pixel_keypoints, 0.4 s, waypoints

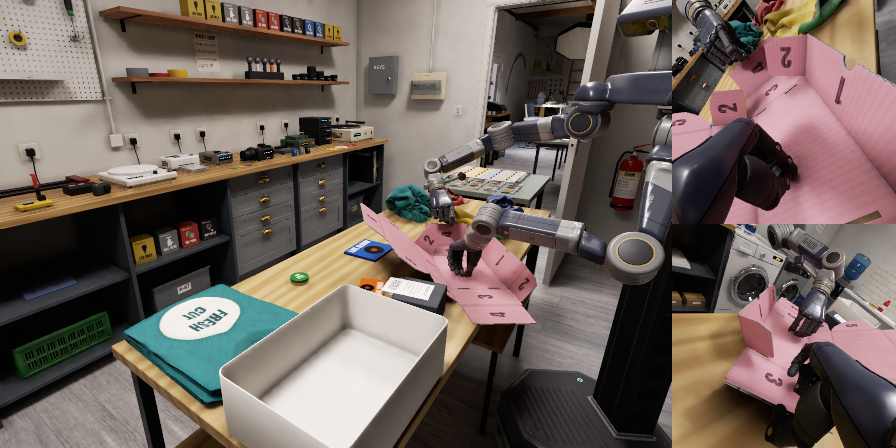R 409 9 1371, 14 98 14, -4 15 -99, 24, tips 17 21 105, 16 76 107, 6 44 74, -10 40 66, -22 39 60. L 394 147 1140, -1 94 34, 6 34 -94, 0, tips 11 -40 119, 22 -44 123, 3 -47 123, -12 -51 122, -27 -53 110. Base. Camera 1336, -1 -94 -33

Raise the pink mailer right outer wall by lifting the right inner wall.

R611454476612503479617507470t497499500i500500500m500500501r500499500l500500501 L634522504631580500628574507t500501500i503492503m498492505r500500500l500500500 B500500500
